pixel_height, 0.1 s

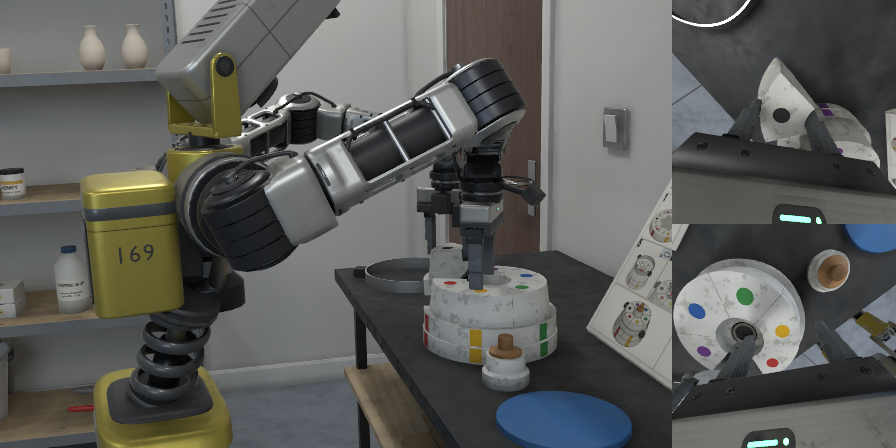R 220 326 1172, 0 100 0, -37 -1 -93, 83. L 202 341 1412, 0 100 0, 85 0 -52, 61. Base. Camera 464, -1 20 98, 100 4 0

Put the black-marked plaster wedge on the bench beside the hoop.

R480272139501500500500 L460252107500487499488 B500500500
